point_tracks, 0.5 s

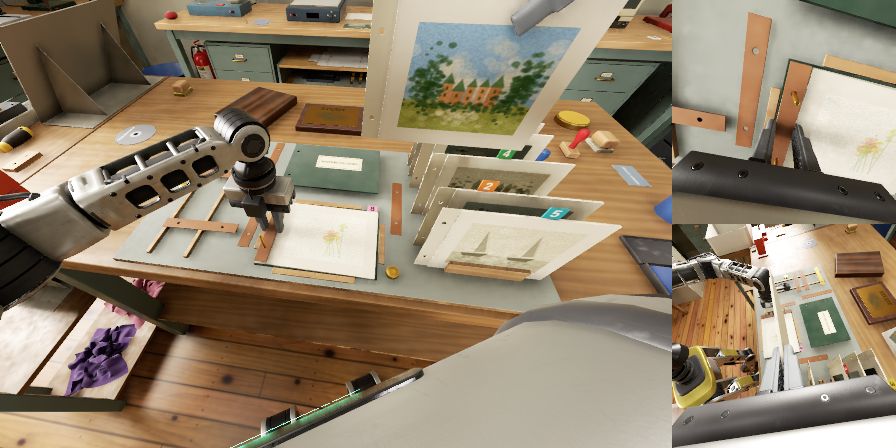R 191 -210 241, -70 36 62, 14 -78 61, 3. L -135 3 509, 0 62 78, 99 11 -8, 23. Base. Head -20 52. Camera 434, 0 -62 -79
0: (730.5, -140.7, 0.167)
1: (529.1, 16.9, 0.234)
2: (521.1, 11.1, 0.248)
10: (257.0, 181.5, 0.415)
11: (280.9, 225.4, 0.507)
12: (261.5, 223.2, 0.510)
base: (0.000, 0.000, 0.000)
head: (-0.350, 0.907)

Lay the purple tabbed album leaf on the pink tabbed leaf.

0: (730.7, -141.1, 0.167)
1: (528.6, 16.1, 0.235)
2: (521.7, 11.1, 0.247)
10: (256.1, 177.6, 0.408)
11: (284.0, 223.3, 0.500)
12: (257.3, 220.2, 0.505)
